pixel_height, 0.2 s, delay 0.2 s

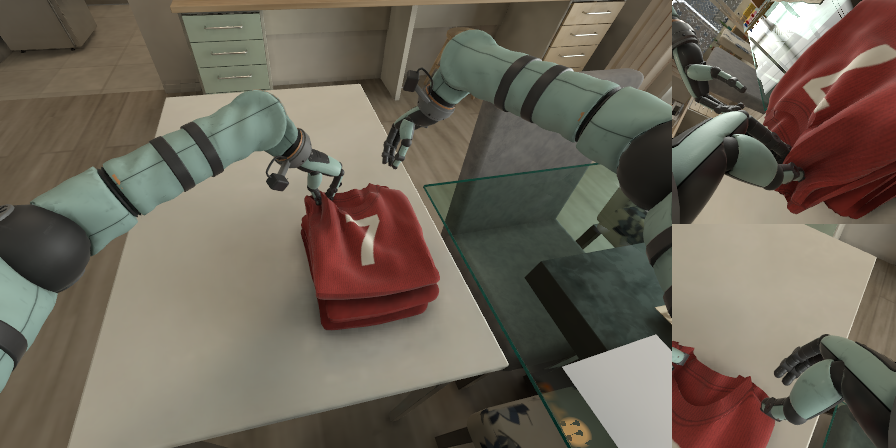R 121 379 474, -30 81 -51, -20 47 86, 26, tips 13 20 104, 18 58 105, 4 59 105. L -8 416 405, -2 100 0, -93 -1 -37, 3, tips 14 -27 106, 18 -43 106, 4 -43 106. Base. Head -8 38. Camera 504, 2 77 63, 100 -3 0

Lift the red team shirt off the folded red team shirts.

R391160125500500500501t500499500i500500500m500500500 L324196091500500500497t506455471i496530482m501516490 B500500500
